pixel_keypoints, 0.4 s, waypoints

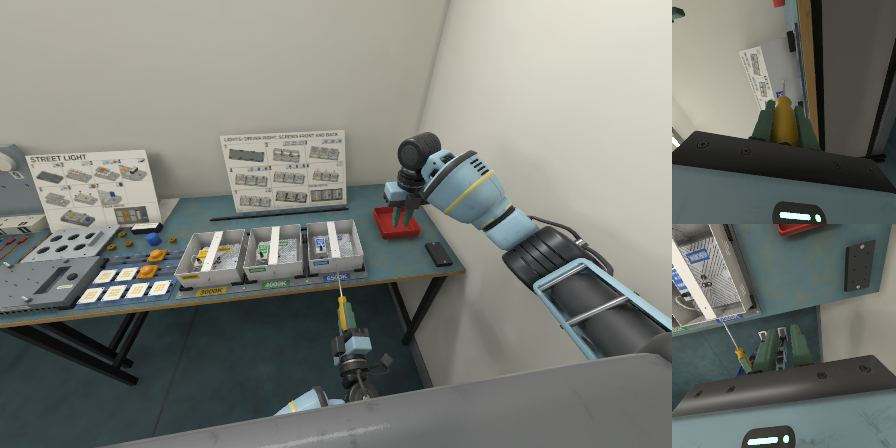R 182 -6 635, -1 75 67, 99 -9 11, 20. L 24 239 621, -13 -66 74, -41 71 57, 25. Base. Head -8 42. Camera 638, 0 -74 -67

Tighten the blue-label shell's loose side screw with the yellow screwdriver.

R572441500 L514694506505627494509621517 B500500500 E499499
